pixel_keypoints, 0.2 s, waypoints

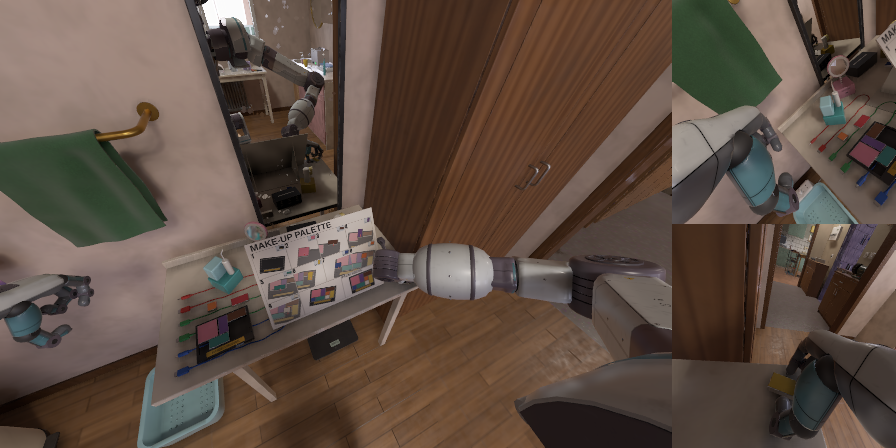R 266 212 869, 0 49 87, 100 -2 1, 24, tips 24 27 133, 25 90 135, 8 54 93. L -574 207 496, 1 71 70, 13 69 -71, 25, tips 24 -27 134, 25 -89 136, 9 -55 92. Base. Camera 759, 0 -71 -70

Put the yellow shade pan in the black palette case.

R576563494563579495572579495t500505499i500496499m500500498 L189597500t500500500i500500500m500500500 B500500500
